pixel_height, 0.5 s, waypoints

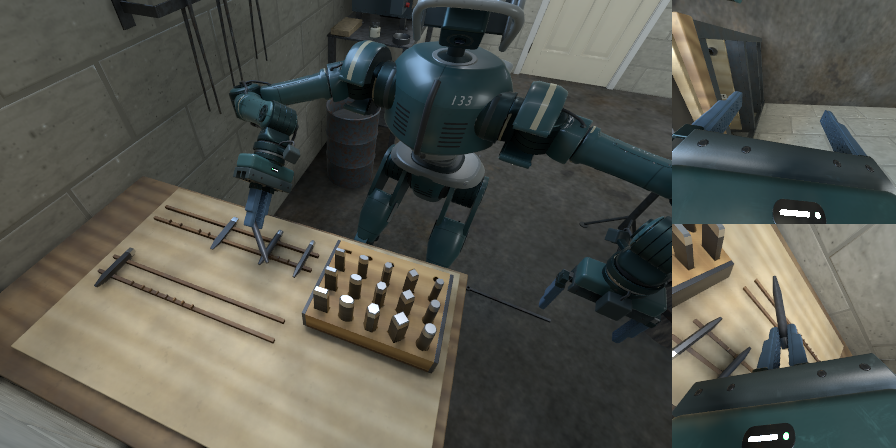R -154 485 446, -21 62 -75, -59 -70 -41, 12. L 446 550 279, 0 100 0, 85 0 -53, 110. Base. Camera 664, 1 74 67, 100 -1 0

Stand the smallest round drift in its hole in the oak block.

R333209216515425574489 L580317114 B500500500
